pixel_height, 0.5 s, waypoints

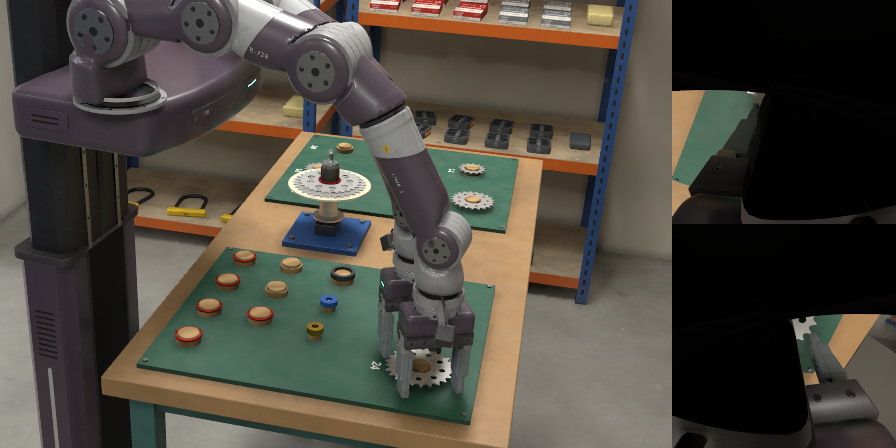R 164 776 1146, 1 100 0, 98 -1 19, 68. L 143 777 1247, 1 100 0, -98 1 -20, 68. Base. Camera 793, 2 42 91, 100 -4 0

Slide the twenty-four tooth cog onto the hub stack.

R429382017500500500480 L409344016500499500480 B500500500
